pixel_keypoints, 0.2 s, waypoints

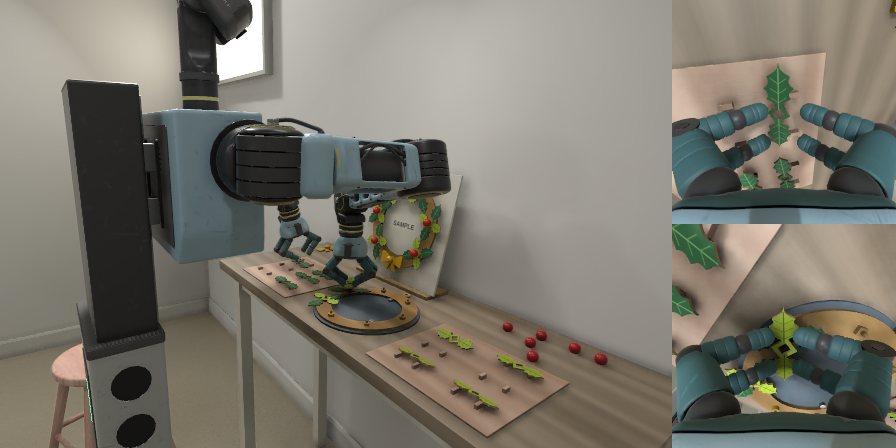R 35 158 1039, -1 98 21, 98 5 -18, 15, tips 19 -16 108, 19 16 108, -19 16 108, -19 -15 108. L -105 105 1264, 19 92 35, 84 -34 42, 27, tips 19 22 109, 19 -22 109, -19 -21 109, -19 22 109. Base. Camera 397, 1 -98 -22

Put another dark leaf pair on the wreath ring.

R514525500507594501518595503t500501499i500497498m500498499r500502499 L456499501472547503457558500t500500500i500499500m500500500r500500500 B500500500
